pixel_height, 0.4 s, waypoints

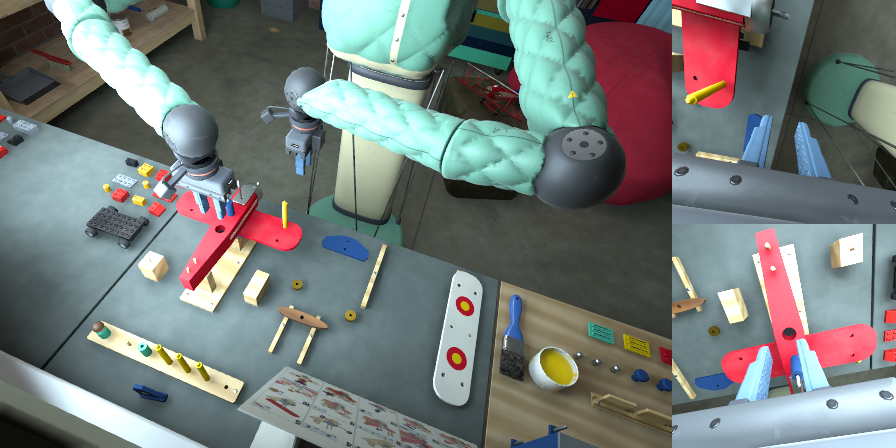R -209 634 521, 1 100 0, -94 1 35, 30. L -23 648 690, 0 100 1, 34 -1 94, 28. Base. Camera 854, 7 78 62, 100 -9 0

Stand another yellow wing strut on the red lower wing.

R175270210500500500500 L303164206 B500500500
